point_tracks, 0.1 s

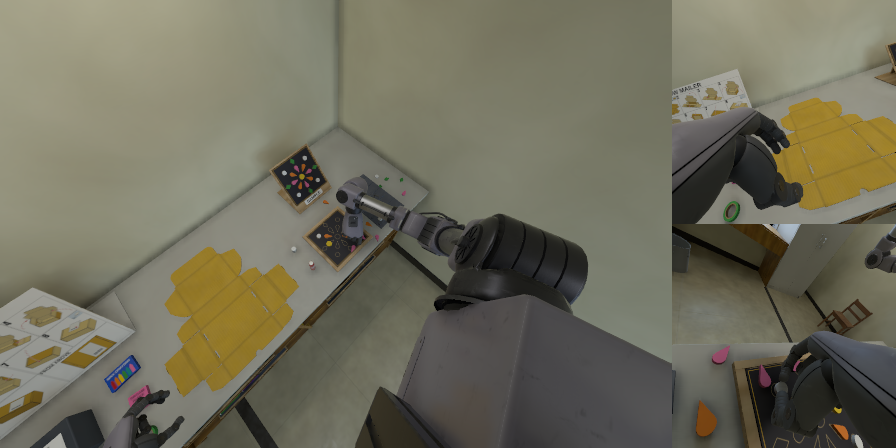R 81 52 927, 0 42 91, -1 91 -42, 6, tips 15 29 109, 22 56 110, 5 45 62, -12 43 56, -28 41 51. L -383 427 514, 22 17 96, 76 58 -28, 50, tips 15 -14 124, 23 -79 125, 5 -79 125, -11 -41 66, -27 -38 59. Base. Head -60 65. Camera 1660, 0 -43 -90
0: (357.3, 223.4, 0.818)
1: (354.6, 232.7, 0.933)
2: (354.7, 238.5, 0.922)
3: (0.015, 0.029, 0.109)
4: (0.022, 0.056, 0.110)
5: (0.005, 0.045, 0.062)
6: (-0.012, 0.043, 0.056)
7: (-0.028, 0.041, 0.051)
10: (104.9, 451.3, 0.399)
11: (176.9, 421.6, 0.504)
12: (159.9, 396.7, 0.524)
13: (0.015, -0.014, 0.124)
14: (0.023, -0.079, 0.125)
15: (0.005, -0.079, 0.125)
16: (-0.011, -0.041, 0.066)
17: (-0.027, -0.038, 0.059)
base: (0.000, 0.000, 0.000)
head: (-1.050, 1.130)

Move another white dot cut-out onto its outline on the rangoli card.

0: (357.1, 224.2, 0.825)
1: (354.5, 234.0, 0.938)
2: (354.6, 238.4, 0.929)
3: (0.017, 0.038, 0.106)
4: (0.021, 0.049, 0.105)
10: (104.9, 451.2, 0.399)
11: (176.9, 421.5, 0.504)
12: (159.9, 396.6, 0.524)
14: (0.023, -0.078, 0.125)
15: (0.005, -0.080, 0.125)
16: (-0.012, -0.040, 0.065)
